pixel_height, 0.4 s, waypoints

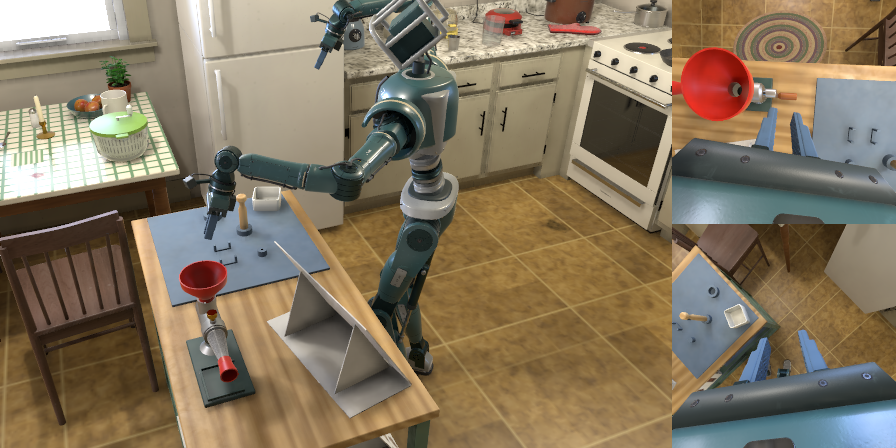R -62 784 2289, -42 91 7, 17 0 99, 40. L -338 947 1432, -31 93 -20, -21 13 97, 20. Base. Camera 1248, 0 54 84, 100 0 0

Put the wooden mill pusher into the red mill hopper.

R318062464 L222202307498537505540 B500500500
